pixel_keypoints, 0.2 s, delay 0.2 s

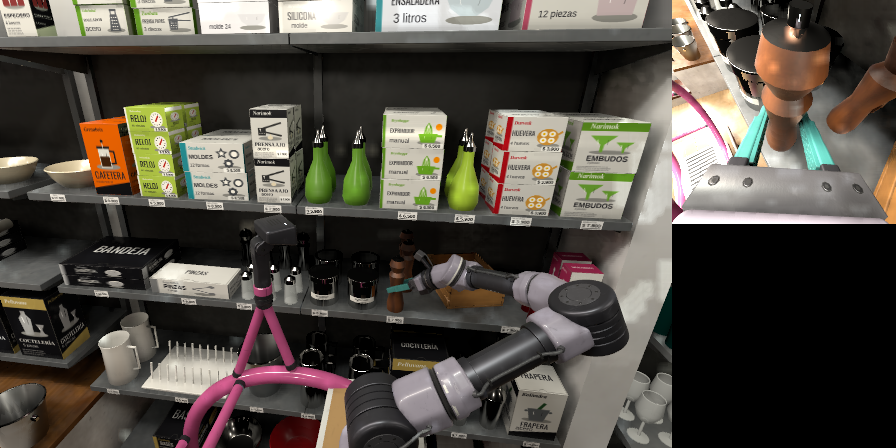R 198 211 1236, -61 29 74, 69 -27 68, 41. Camera 741, 0 -93 -38

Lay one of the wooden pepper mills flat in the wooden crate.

R590572492557586495565576490
